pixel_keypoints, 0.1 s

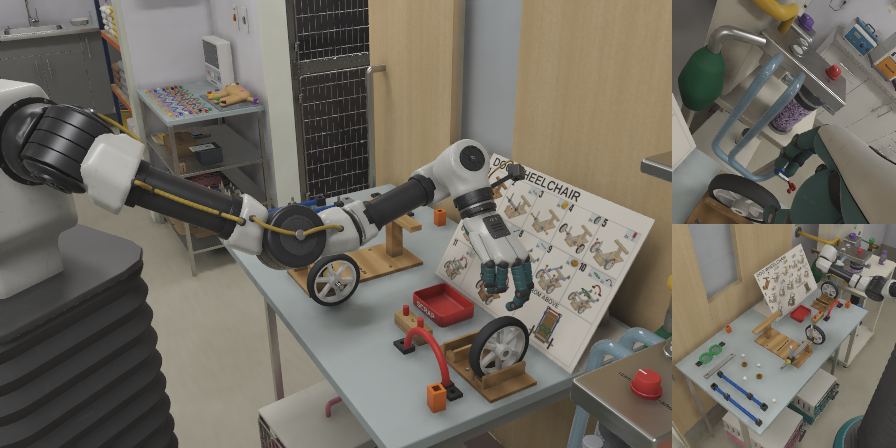R 275 115 1049, 4 91 42, 45 36 -82, 39, tips 15 20 124, 24 73 125, 7 73 125, -10 40 66, -21 39 60. Base. Camera 734, -5 -91 -42

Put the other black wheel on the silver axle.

R669513505654599504677623504t500500500i500500500m500500500r500500499l500500500 B500500500
